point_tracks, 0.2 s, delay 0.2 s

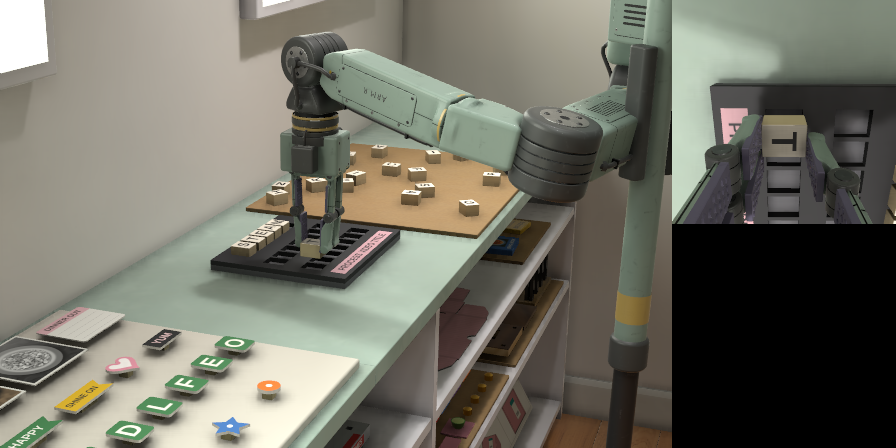R -29 15 1563, 0 95 30, -93 -11 35, 29. Base. Camera 547, 0 -95 -30
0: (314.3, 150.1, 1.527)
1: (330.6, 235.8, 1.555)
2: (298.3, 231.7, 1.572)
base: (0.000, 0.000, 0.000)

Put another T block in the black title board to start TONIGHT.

0: (315.0, 161.3, 1.533)
1: (321.7, 245.3, 1.566)
2: (308.4, 243.5, 1.573)
